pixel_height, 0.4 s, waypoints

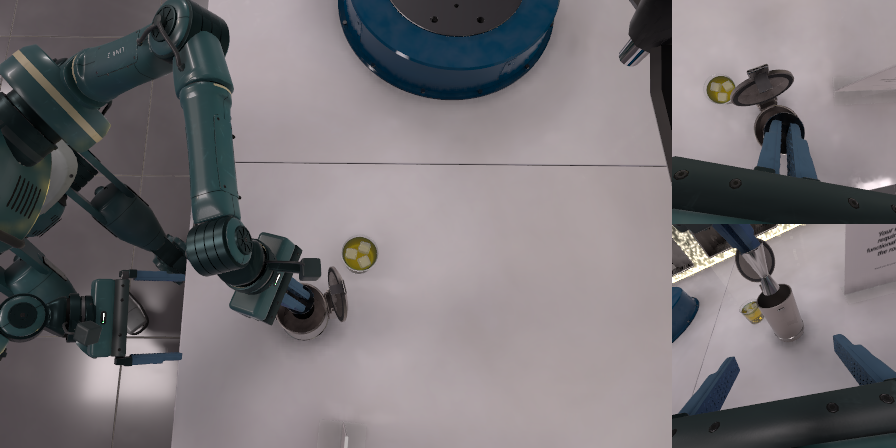R -249 874 99, 87 48 7, 0 13 -99, 110. L -53 822 119, 39 91 -17, -35 -2 -93, 9. Camera 1054, 0 96 28, 100 0 0

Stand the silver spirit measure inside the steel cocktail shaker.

R188322161496491486500 L299302184500500500505
